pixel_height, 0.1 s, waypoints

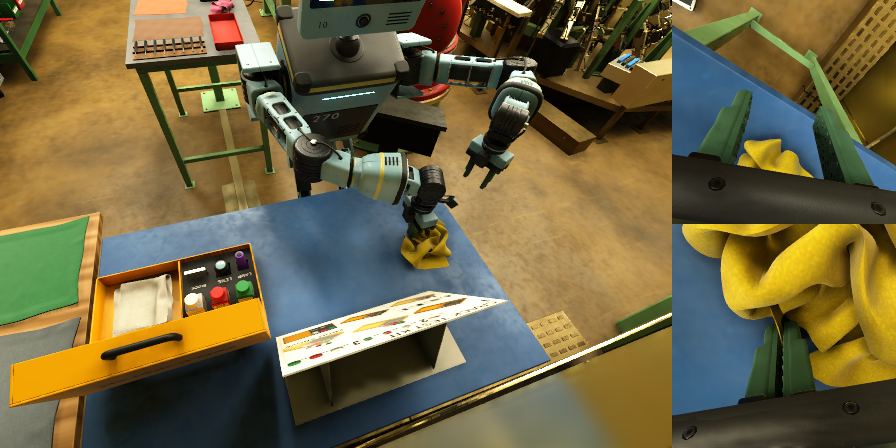R 280 799 587, 1 100 -1, 32 -2 -95, 2. L 463 681 708, 0 100 1, 64 0 -77, 50. Base. Camera 812, 5 80 60, 100 -6 0

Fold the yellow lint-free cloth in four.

R410230017500499501503 L473179130500501500500 B500500500
